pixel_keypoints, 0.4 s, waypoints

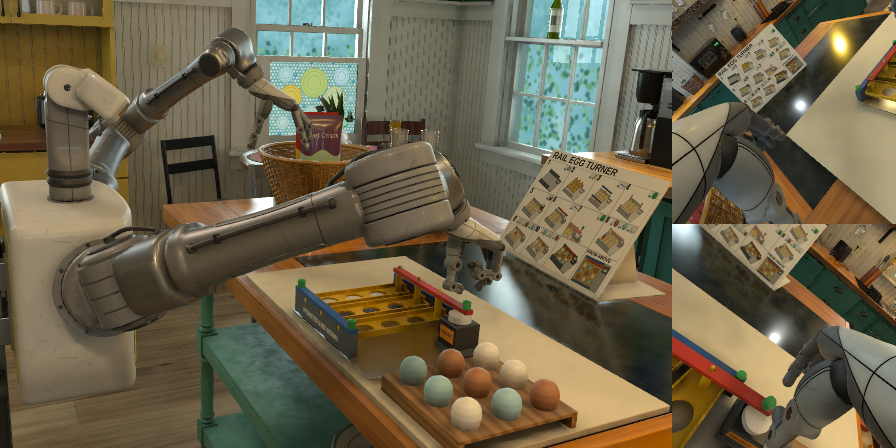R 229 114 1242, -4 96 27, 89 -9 44, 14, tips 16 29 122, 18 72 124, 7 47 80, -11 43 72. L -128 -180 1624, -4 96 26, -99 -1 -12, 104, tips 9 10 133, 25 -112 135, 6 -113 135, -11 -113 131. Base. Camera 561, 4 -96 -27

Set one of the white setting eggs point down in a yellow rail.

R638477495623580494641576496t500500500i500500500m500501500r500500500 L444299500415379500470381500 B499501500
